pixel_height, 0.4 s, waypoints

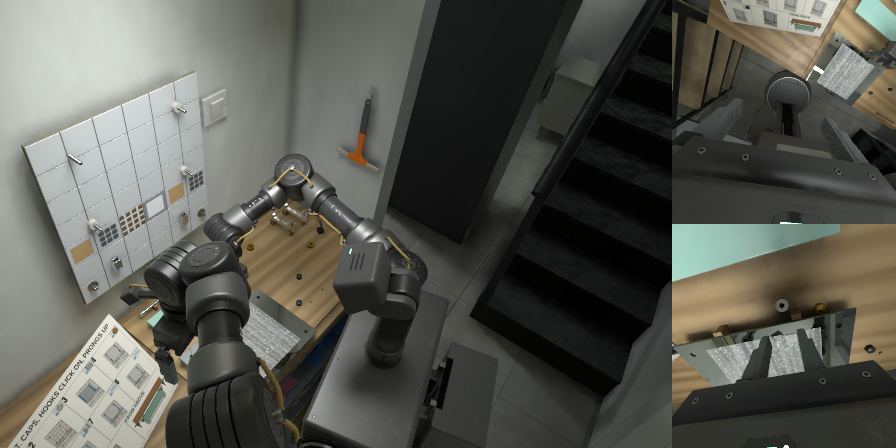R -163 1219 875, 8 100 -6, 59 0 81, 36. L -162 790 463, 0 100 0, 36 0 93, 110. Base. Camera 1315, 8 70 71, 99 -12 0

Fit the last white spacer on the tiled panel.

R224297079499500499500 L190348524
